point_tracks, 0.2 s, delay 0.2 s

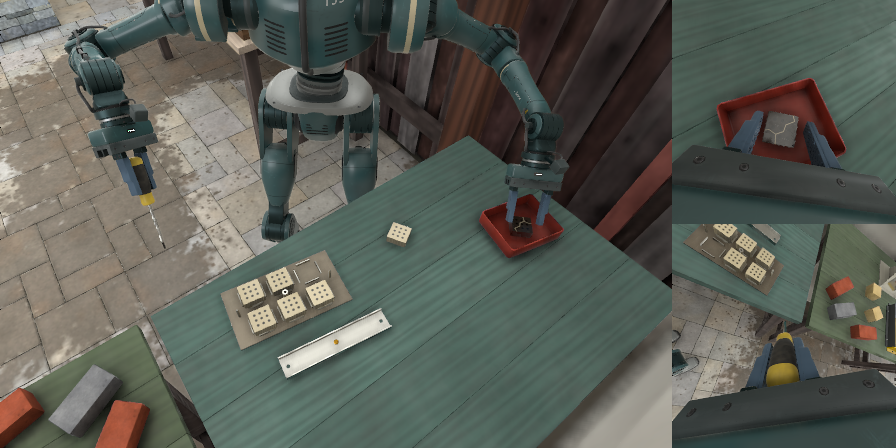R -381 -74 831, 22 93 31, -39 37 -84, 27. L 442 -14 985, -9 96 26, -99 -11 9, 58. Base. Camera 837, 0 -59 -81
0: (118.8, 124.7, 0.794)
1: (150.9, 181.9, 0.851)
2: (132.1, 189.0, 0.811)
10: (534.7, 166.0, 0.954)
11: (506.9, 215.3, 0.989)
12: (541.1, 219.0, 0.982)
base: (0.000, 0.000, 0.000)

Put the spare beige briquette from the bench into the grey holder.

0: (118.7, 124.6, 0.794)
1: (145.6, 183.8, 0.839)
2: (137.7, 186.8, 0.822)
10: (516.8, 153.8, 0.924)
11: (482.9, 203.2, 0.963)
12: (525.3, 209.8, 0.951)
